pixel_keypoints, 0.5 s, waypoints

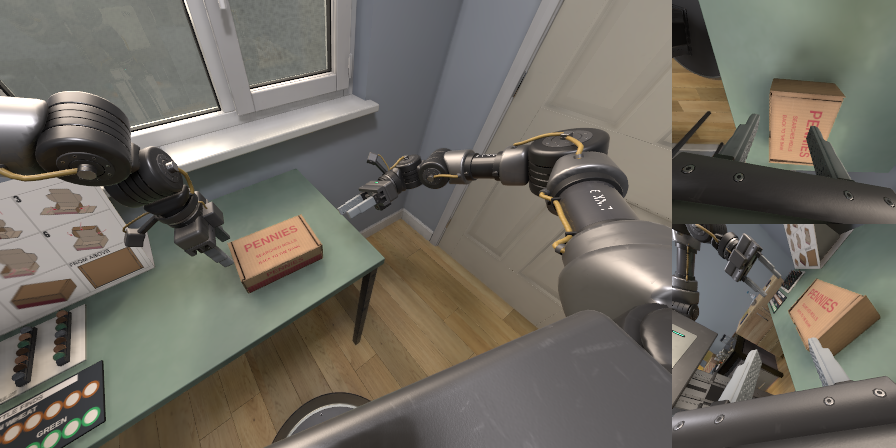R 30 -33 623, -83 53 -19, -32 -17 93, 60. L -239 52 521, 20 58 79, -37 -70 61, 60. Base. Camera 1386, 0 -67 -74

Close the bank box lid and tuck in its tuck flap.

R551440499520477498509473498 L337488471380516479382561480 B500500500
